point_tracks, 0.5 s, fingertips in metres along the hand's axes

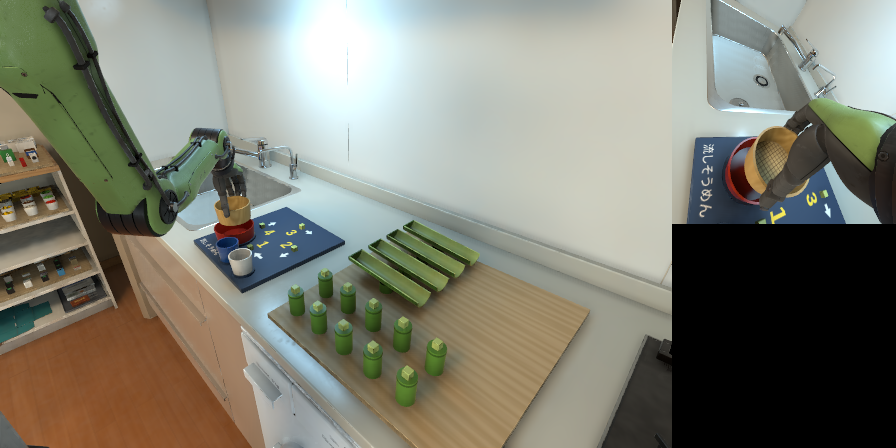R -285 -56 974, 6 87 49, -6 -49 87, 92, tips 15 -11 124, 21 97 126, 4 96 125, -12 93 122. Base. Camera 532, -3 -88 -48
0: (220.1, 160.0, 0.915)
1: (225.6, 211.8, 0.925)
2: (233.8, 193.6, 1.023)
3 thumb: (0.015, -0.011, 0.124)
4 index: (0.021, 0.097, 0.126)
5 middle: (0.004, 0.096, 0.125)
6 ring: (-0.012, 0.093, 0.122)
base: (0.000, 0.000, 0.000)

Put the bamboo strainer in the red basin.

0: (218.4, 163.9, 0.921)
1: (224.9, 213.9, 0.938)
2: (231.4, 198.0, 1.023)
3 thumb: (0.014, 0.000, 0.126)
4 index: (0.020, 0.094, 0.127)
5 middle: (0.005, 0.088, 0.125)
